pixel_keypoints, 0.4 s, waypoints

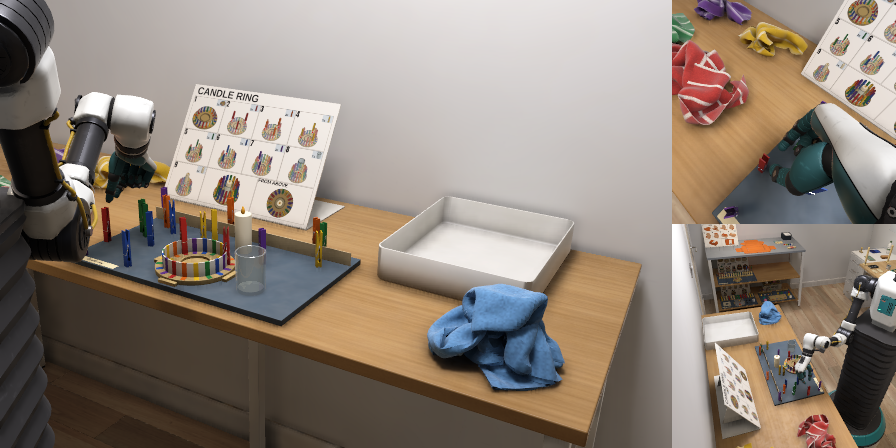R -449 -61 1427, -43 85 30, 11 -28 95, 10, tips 15 29 124, 15 64 126, 6 44 74, -10 40 66, -22 39 60. Base. Camera 586, 3 -93 -36

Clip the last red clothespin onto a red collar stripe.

R294384504272464506276460502t500500500i500500499m500500500r500500500l500500499 B500500500
